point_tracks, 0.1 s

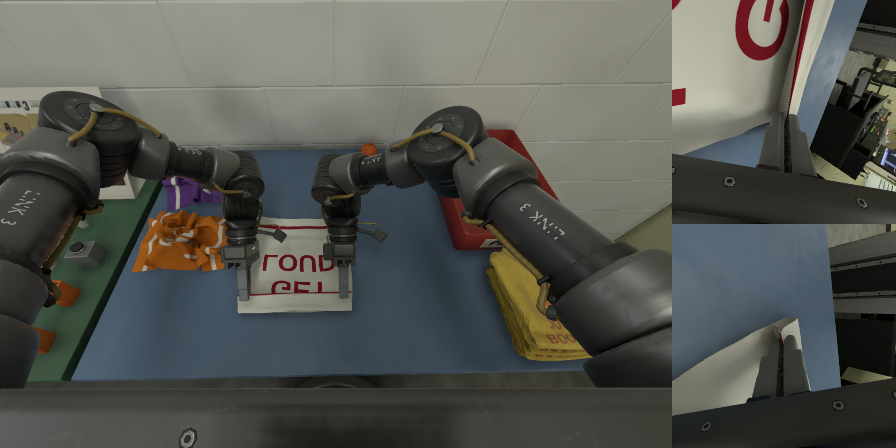R 18 157 631, 2 100 8, 2 8 -100, 3. L -208 162 627, 2 100 8, 2 8 -100, 3. Base. Head 0 54. Camera 1430, 0 -58 -81
0: (341.9, 239.3, 0.622)
1: (342.5, 289.5, 0.642)
2: (342.9, 292.7, 0.620)
10: (241.4, 241.7, 0.617)
11: (242.6, 295.5, 0.615)
12: (245.6, 292.1, 0.638)
base: (0.000, 0.000, 0.000)
head: (-0.001, 0.949)

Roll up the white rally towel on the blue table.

0: (341.8, 238.9, 0.623)
1: (342.4, 289.2, 0.642)
2: (342.8, 292.1, 0.621)
10: (241.6, 241.0, 0.618)
11: (242.6, 294.7, 0.616)
12: (245.9, 291.1, 0.641)
head: (-0.002, 0.949)
